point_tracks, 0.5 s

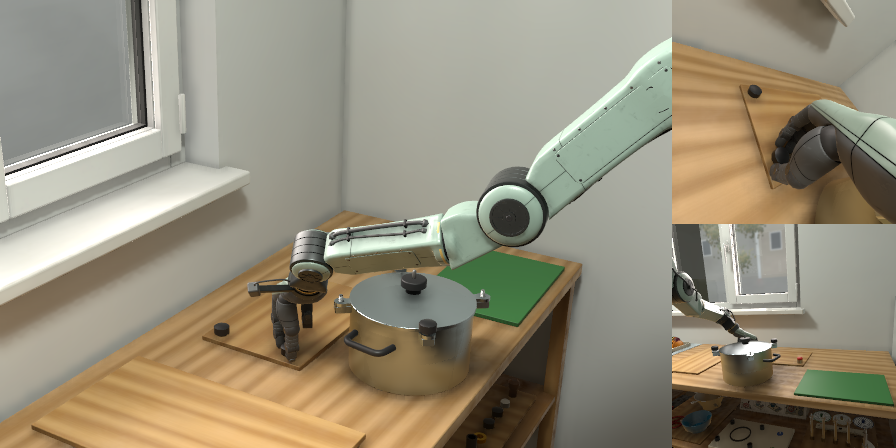R -86 221 1728, -2 93 37, -21 -37 90, 28, tips 20 32 149, 31 79 150, 8 79 150, -13 48 79. Base. Camera 1662, 2 -93 -37
0: (287.8, 284.6, 1.683)
1: (290.0, 350.4, 1.706)
2: (285.6, 337.7, 1.750)
3: (0.020, 0.032, 0.149)
4: (0.031, 0.079, 0.150)
5: (0.008, 0.079, 0.150)
6: (-0.013, 0.048, 0.079)
base: (0.000, 0.000, 0.000)

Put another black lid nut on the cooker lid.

0: (288.2, 285.1, 1.684)
1: (289.3, 348.2, 1.716)
2: (286.7, 340.6, 1.741)
3: (0.020, 0.038, 0.147)
4: (0.030, 0.071, 0.149)
5: (0.008, 0.073, 0.149)
6: (-0.013, 0.048, 0.078)
